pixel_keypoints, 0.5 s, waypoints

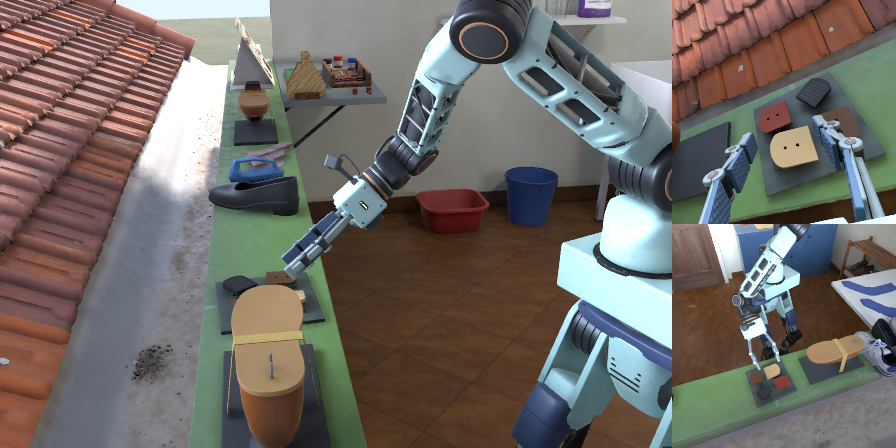R -71 64 1195, -73 68 3, -13 -18 97, 75. Base. Camera 609, -2 -92 -39

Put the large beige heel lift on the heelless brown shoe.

R508488501461568500456549500
